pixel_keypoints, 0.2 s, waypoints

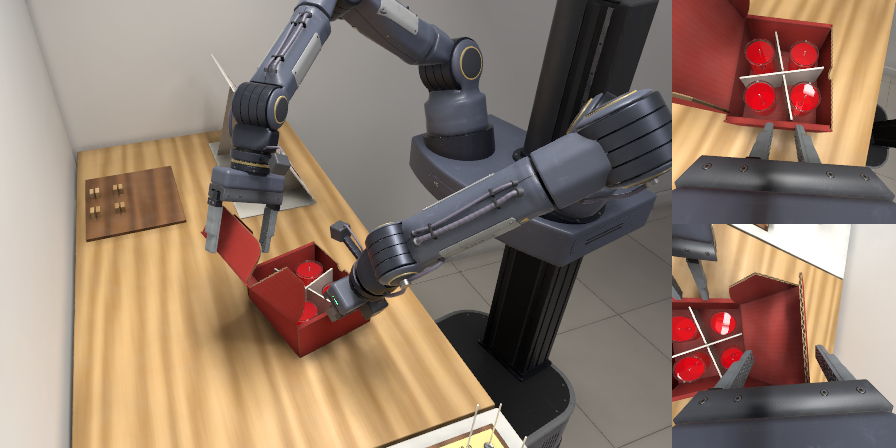R -157 34 870, -18 97 15, -74 -3 -67, 88. L 13 145 918, -30 47 83, 81 -34 48, 30. Base. Camera 726, 0 -82 -58

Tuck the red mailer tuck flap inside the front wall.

R422405501448507509391519518 L531589507518620506494638506 B500500500
